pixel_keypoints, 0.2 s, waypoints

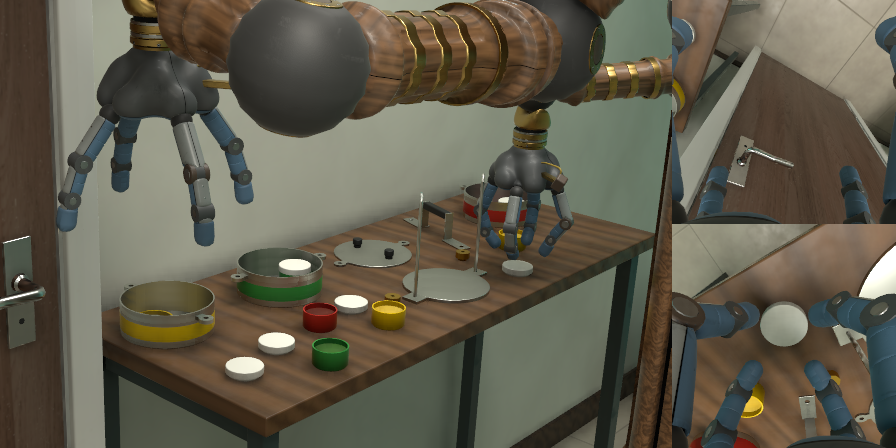R 330 34 2011, -4 95 32, -91 -16 38, 69, tips 0 -44 179, 44 0 178, 0 44 179, -45 0 179. L -202 -24 1280, -4 95 31, 56 28 -78, 195, tips 0 110 179, 110 0 179, 0 -110 179, -110 0 179. Camera 711, 4 -95 -32

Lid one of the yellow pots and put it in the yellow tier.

R686460506701560507659548505t500508500i493500500m500492500r509500499 L323314500i500500500r500500500
